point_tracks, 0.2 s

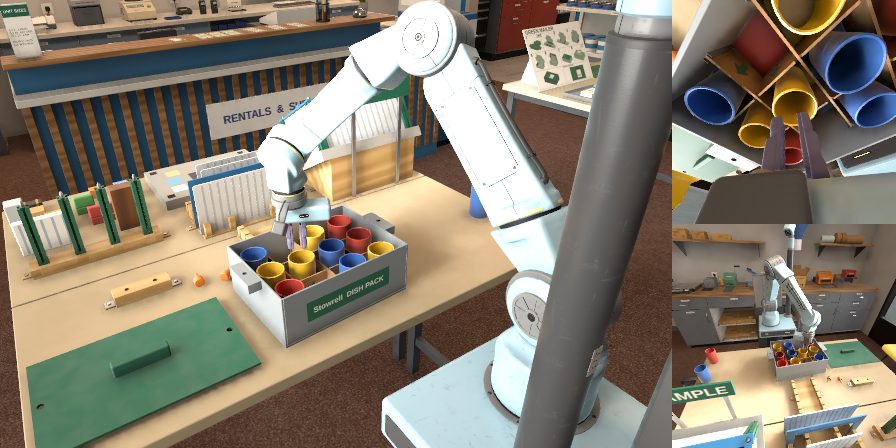R -85 36 1003, 4 87 50, 99 -8 6, 14. Base. Camera 661, -3 -87 -50
0: (287.5, 187.2, 0.943)
1: (284.3, 241.6, 1.002)
2: (301.2, 240.2, 1.004)
base: (0.000, 0.000, 0.000)

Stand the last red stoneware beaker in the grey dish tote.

0: (311.1, 178.3, 0.956)
1: (306.7, 232.6, 1.014)
2: (323.3, 231.2, 1.016)
